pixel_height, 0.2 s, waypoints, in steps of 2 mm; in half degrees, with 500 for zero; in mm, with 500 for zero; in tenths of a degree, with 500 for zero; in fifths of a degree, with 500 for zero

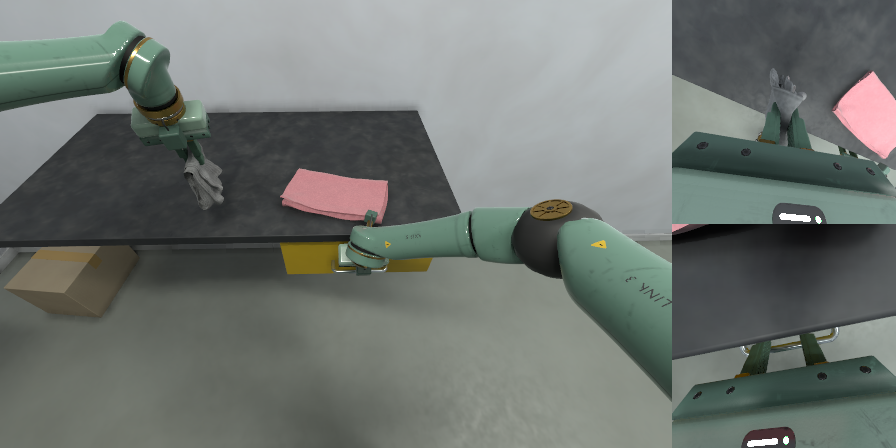R 61 625 417, -1 90 44, 100 -1 2, 40. L -290 349 483, -6 96 26, 97 -1 25, 11. Base. Head 0 49. Camera 1365, 0 75 66, 100 0 0

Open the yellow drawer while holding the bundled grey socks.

R358263362500501500500 L194158508500500500496 B499500500 E500500
